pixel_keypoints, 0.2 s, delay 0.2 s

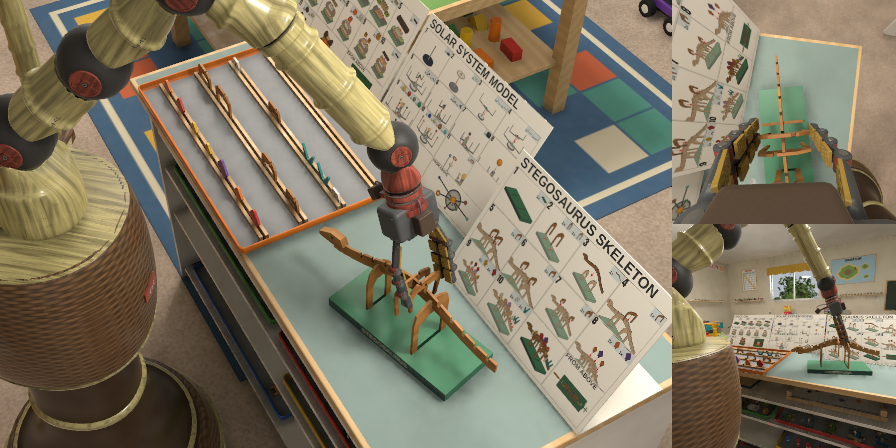R 154 104 1652, 23 82 53, -76 49 -42, 79. Camera 1466, -1 -67 -74

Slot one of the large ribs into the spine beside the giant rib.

R574504503607570500570609503
